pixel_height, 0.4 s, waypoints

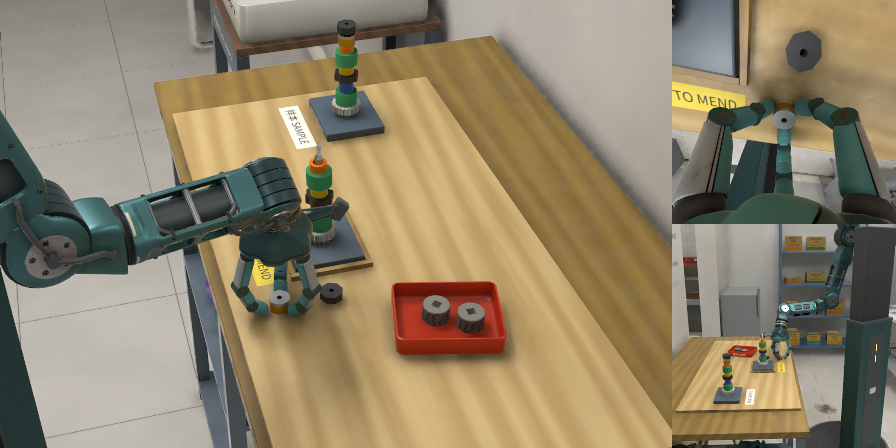R -75 934 1027, 0 100 0, -4 0 -100, 30, tips 0 -23 153, 21 12 152, -21 12 153. Base. Camera 962, 0 62 79, 100 0 0

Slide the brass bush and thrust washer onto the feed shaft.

R278298027500500500478t500505499i497498499m505497500 B500500500
